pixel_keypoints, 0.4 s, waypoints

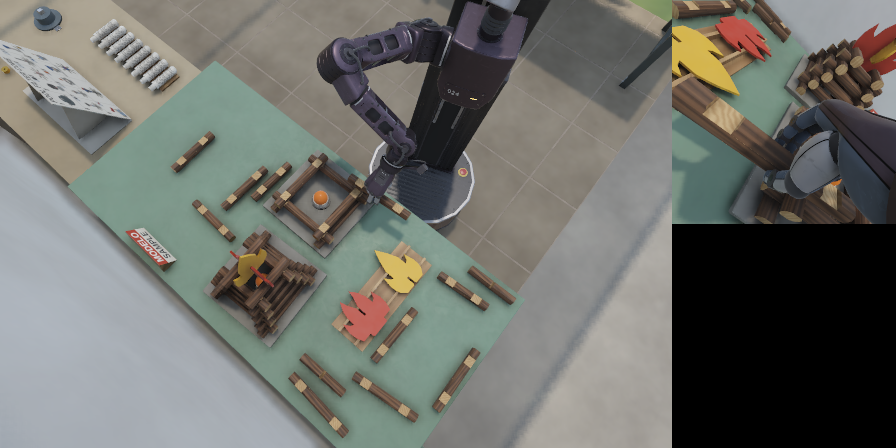R 128 -81 1195, 0 32 95, -64 73 -24, 21, tips 12 21 104, 20 54 105, 5 55 104, -8 34 48, -18 34 44. Base. Camera 1225, 0 -31 -95

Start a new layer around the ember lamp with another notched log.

R510401514512425511506433514t503521493i498487495m500493497r499501499l500501499 B500500500
